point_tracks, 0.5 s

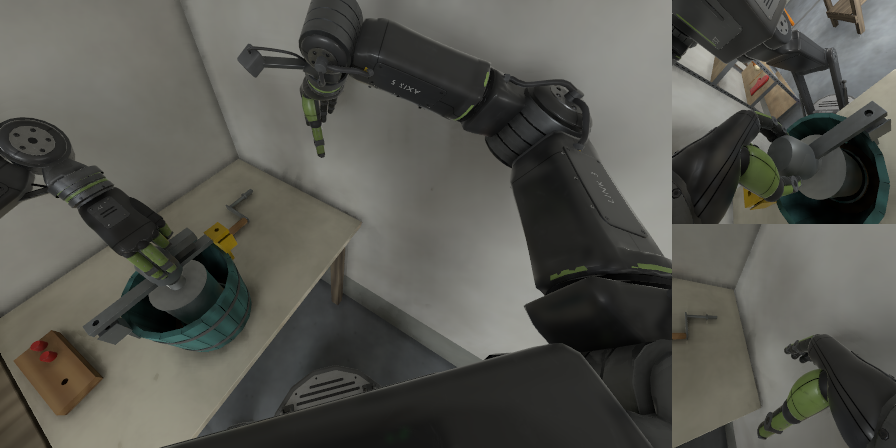R -42 -187 506, 1 61 79, -22 -77 60, 96, tips 15 -12 123, 21 106 124, 4 106 125, -13 107 122, -28 104 102. L -331 68 448, 3 59 81, -80 -47 37, 47, tips 15 -15 124, 24 -79 125, 6 -76 125, -10 -43 56, -22 -42 51. Base. Camera 1433, 0 -61 -79
0: (309.8, 69.7, 0.411)
1: (319.8, 150.0, 0.471)
2: (310.6, 119.3, 0.540)
3: (0.015, -0.012, 0.123)
4: (0.021, 0.106, 0.124)
5: (0.004, 0.106, 0.125)
6: (-0.013, 0.107, 0.122)
7: (-0.028, 0.104, 0.102)
10: (103.4, 221.3, 0.350)
11: (146.6, 250.5, 0.460)
12: (165.6, 269.5, 0.435)
13: (0.015, -0.015, 0.124)
14: (0.024, -0.079, 0.125)
15: (0.006, -0.076, 0.125)
16: (-0.010, -0.043, 0.056)
17: (-0.022, -0.042, 0.051)
base: (0.000, 0.000, 0.000)

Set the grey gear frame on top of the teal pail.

0: (309.8, 69.7, 0.410)
1: (319.7, 150.1, 0.471)
2: (310.5, 119.3, 0.540)
10: (108.4, 226.7, 0.358)
11: (152.0, 255.6, 0.465)
12: (166.7, 270.4, 0.446)
13: (0.018, -0.054, 0.112)
14: (0.022, -0.057, 0.121)
15: (0.006, -0.059, 0.120)
17: (-0.021, -0.041, 0.051)
